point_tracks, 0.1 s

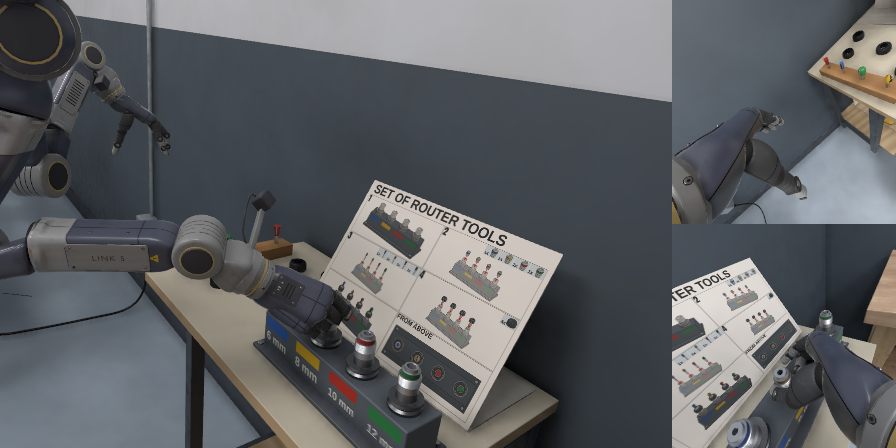R -11 135 805, 33 42 84, 84 27 -47, 23, tips 15 21 124, 15 74 125, 6 43 73, -10 40 62, -22 39 57. L -486 -182 1266, -11 94 34, -89 6 -46, 96, tips 15 12 123, 21 -106 124, 4 -106 125, -13 -107 122, -28 -104 102. Base. Camera 529, 11 -93 -34
0: (298.5, 284.2, 0.704)
1: (317.1, 303.8, 0.815)
2: (339.7, 313.2, 0.795)
3: (0.015, 0.021, 0.124)
4: (0.015, 0.074, 0.125)
5: (0.006, 0.043, 0.073)
6: (-0.010, 0.040, 0.062)
7: (-0.022, 0.039, 0.057)
10: (138.6, 100.9, 1.226)
11: (114.5, 149.8, 1.240)
12: (164.0, 149.9, 1.293)
13: (0.015, 0.012, 0.123)
14: (0.021, -0.106, 0.124)
15: (0.004, -0.106, 0.125)
16: (-0.013, -0.107, 0.122)
17: (-0.028, -0.104, 0.102)
base: (0.000, 0.000, 0.000)

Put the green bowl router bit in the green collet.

0: (299.0, 283.3, 0.703)
1: (317.6, 303.1, 0.814)
2: (340.2, 312.5, 0.794)
3: (0.016, 0.020, 0.124)
5: (0.006, 0.044, 0.074)
6: (-0.010, 0.040, 0.064)
7: (-0.022, 0.039, 0.059)
10: (138.7, 100.9, 1.226)
11: (114.5, 149.8, 1.240)
12: (164.0, 150.0, 1.293)
